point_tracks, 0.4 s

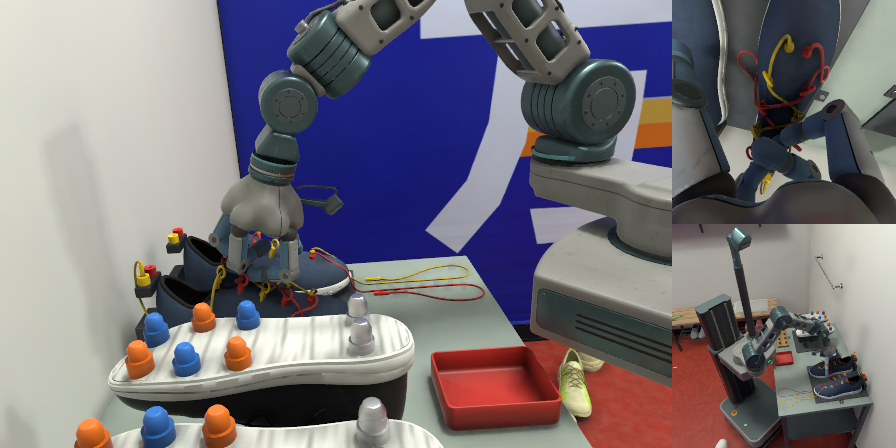R -126 83 734, -25 90 36, -45 22 -86, 84, tips 0 -126 136, 7 0 132, 0 -24 98, -7 0 132. Base. Camera 433, -7 -94 -34
0: (263.3, 204.0, 0.691)
1: (267.0, 270.5, 0.779)
2: (222.8, 293.4, 0.689)
3: (0.000, -0.126, 0.136)
4: (0.007, 0.000, 0.132)
5: (0.000, -0.024, 0.098)
6: (-0.007, 0.000, 0.132)
base: (0.000, 0.000, 0.000)

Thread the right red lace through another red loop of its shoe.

0: (263.6, 207.4, 0.698)
1: (265.1, 275.5, 0.781)
2: (221.7, 296.0, 0.690)
3: (0.000, -0.126, 0.135)
4: (0.005, 0.000, 0.131)
6: (-0.006, 0.000, 0.131)
